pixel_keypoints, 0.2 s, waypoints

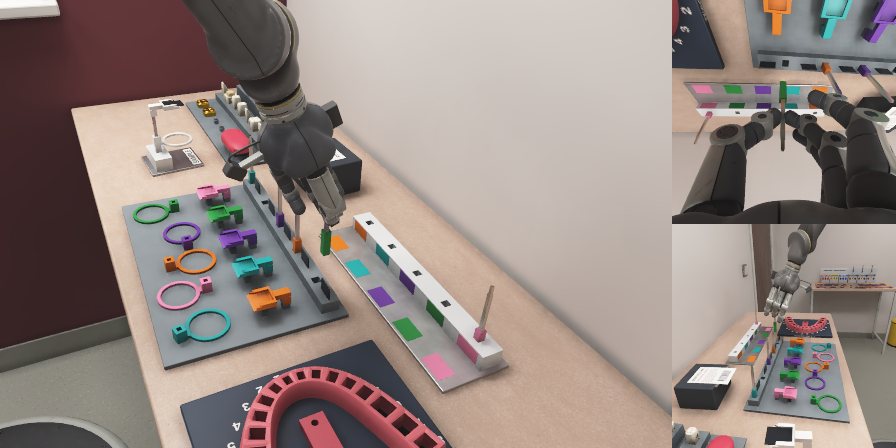R -16 -25 813, 27 66 70, -44 -56 70, 0, tips 0 -14 177, 30 39 179, 0 9 177, -30 25 178. Base. Camera 1463, 4 -83 -56

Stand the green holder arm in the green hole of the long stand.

R494374476520473480515465477t500514494i500500500m500479489r500500500 B500500500
